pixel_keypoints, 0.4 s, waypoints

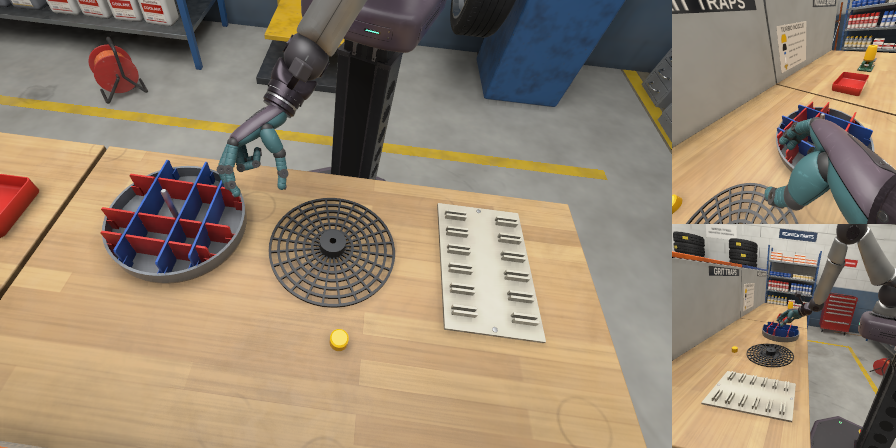R -136 -67 632, 10 97 23, -97 15 -20, 64, tips 15 7 124, 24 86 126, 6 86 125, -10 40 66, -22 39 59. Base. Camera 630, 5 -58 -82

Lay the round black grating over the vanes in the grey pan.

R460372569501458553457479542t500500500i500500500m500500500r500500500l500500500 B500500500
